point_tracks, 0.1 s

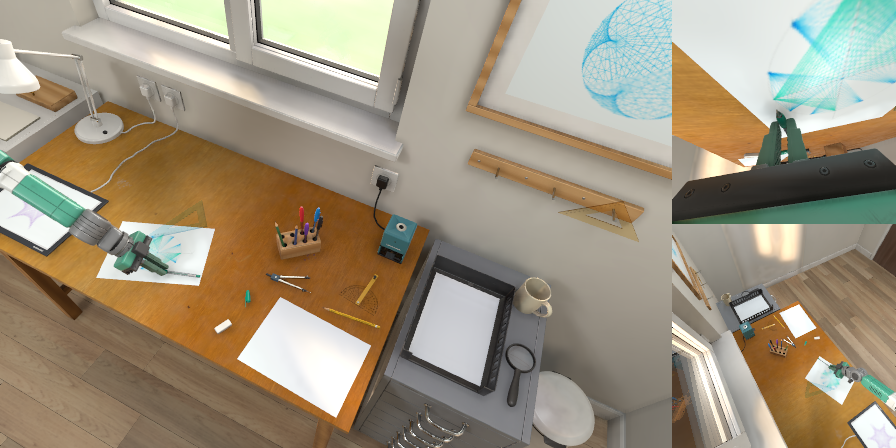R -511 133 1178, 57 56 60, 11 -78 62, 10. Base. Camera 1826, 8 -61 -79
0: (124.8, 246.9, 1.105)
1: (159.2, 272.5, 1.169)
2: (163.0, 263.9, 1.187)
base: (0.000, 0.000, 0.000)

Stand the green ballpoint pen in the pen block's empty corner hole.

0: (125.2, 237.7, 1.082)
1: (160.7, 263.3, 1.147)
2: (163.0, 257.7, 1.160)
